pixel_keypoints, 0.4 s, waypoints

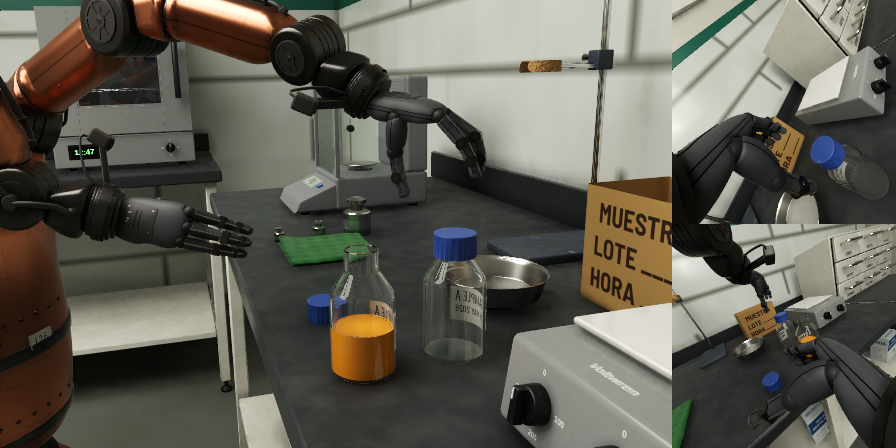R -146 5 740, 60 19 78, 77 14 -62, 81, tips 13 -10 103, 18 89 104, 3 90 105, -11 90 102. L 114 -51 673, 32 94 11, -86 24 44, 72, tips 13 3 104, 18 -82 105, 3 -82 105, -10 -82 102. Camera 310, -3 -97 -24

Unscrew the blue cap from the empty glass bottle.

R299481502362497500411515495t500500500 L566278479566452476641416476t500500500i500500500m500500500r500500500
